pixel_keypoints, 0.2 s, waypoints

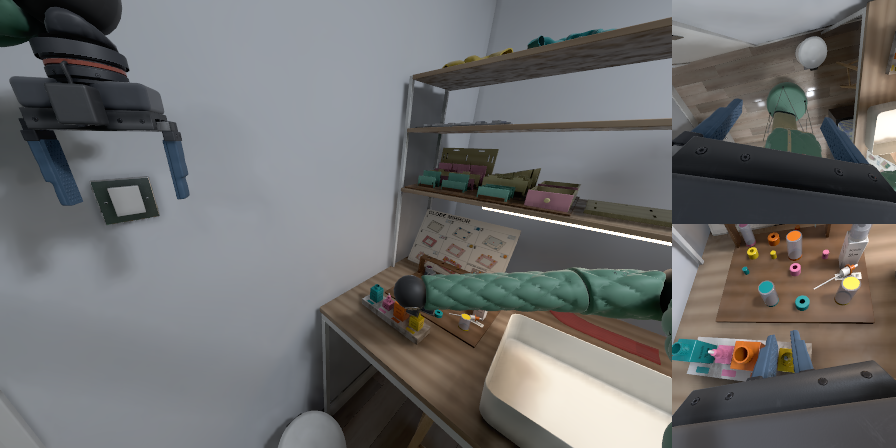R 285 277 756, 42 46 78, 81 21 -55, 19. L -268 -42 290, 0 94 35, 96 -9 26, 110. Base. Camera 627, 0 -94 -35

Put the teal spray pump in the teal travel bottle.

R587593530583601529598610523 L258291500350447500230455500 B500500500
